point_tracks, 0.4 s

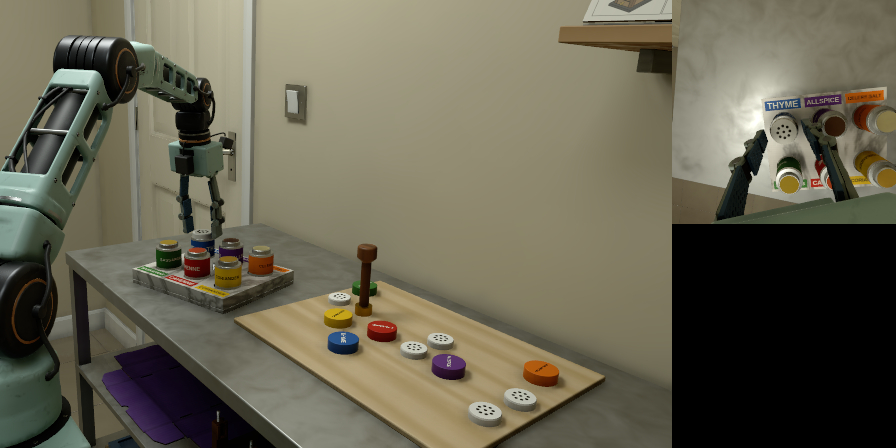R -288 3 1303, 0 93 37, 91 15 -38, 61. Base. Camera 450, 5 -97 -25
0: (196.6, 170.8, 1.259)
1: (185.8, 221.5, 1.319)
2: (216.9, 227.3, 1.288)
base: (0.000, 0.000, 0.000)

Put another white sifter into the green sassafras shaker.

0: (209.0, 158.9, 1.236)
1: (198.4, 211.0, 1.297)
2: (228.6, 217.2, 1.261)
